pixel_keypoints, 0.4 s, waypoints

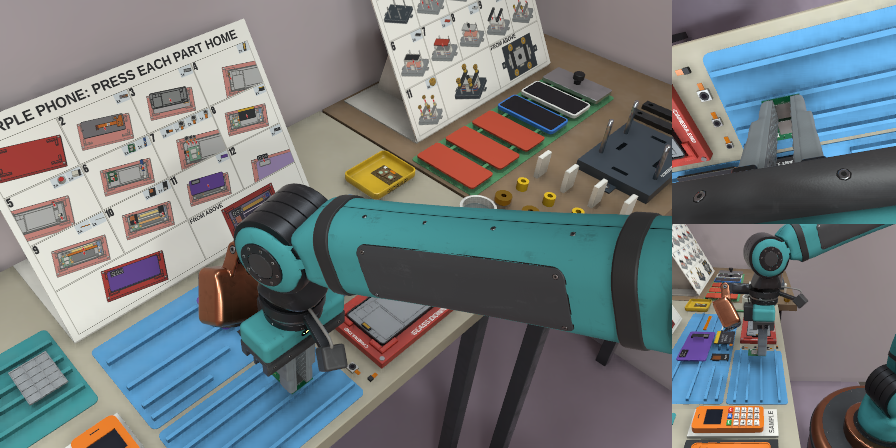R -47 179 789, -1 74 67, -73 45 -51, 13. Camera 702, 0 -73 -68

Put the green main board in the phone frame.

R532556571537645562522664567
